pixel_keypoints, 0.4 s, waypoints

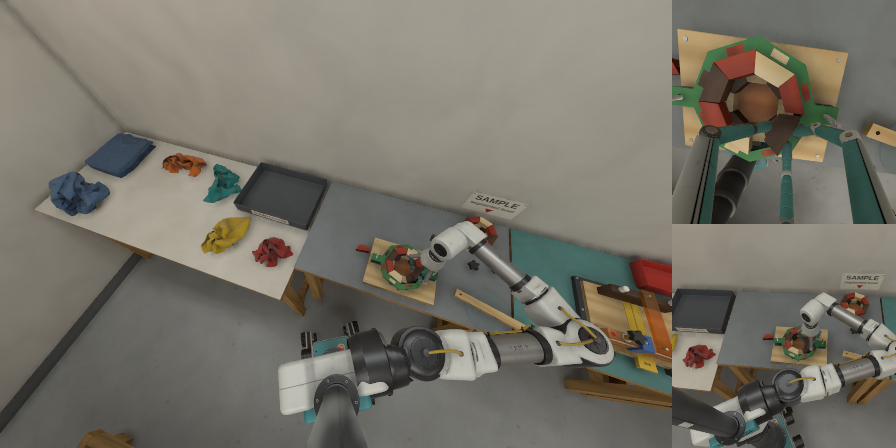R 344 204 965, 0 49 87, 75 58 -32, 27, tips 0 -25 199, 12 13 197, -12 13 197. Base. Camera 1044, -1 -50 -87

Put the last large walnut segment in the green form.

R590561521576570517583578523t500514496i494491497m507491497 B500500500
